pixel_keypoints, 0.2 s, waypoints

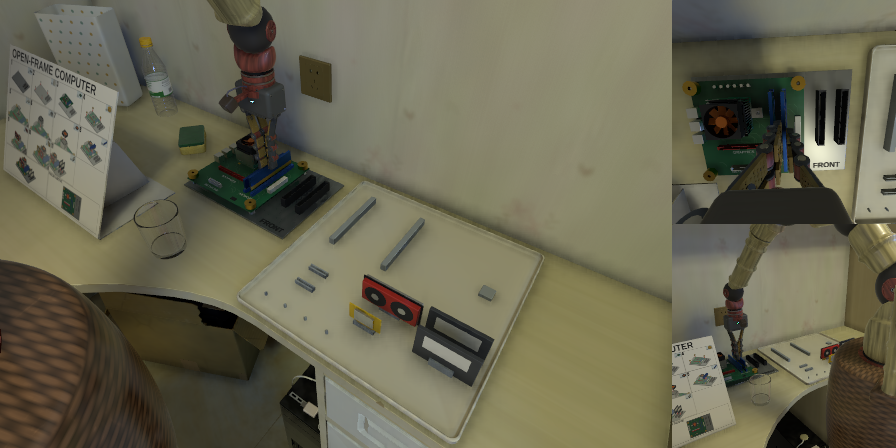R -149 -143 919, 0 74 68, 81 40 -44, 5. Base. Camera 1379, 0 -73 -68

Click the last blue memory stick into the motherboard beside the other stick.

R426329499430401498436405501 B500500500
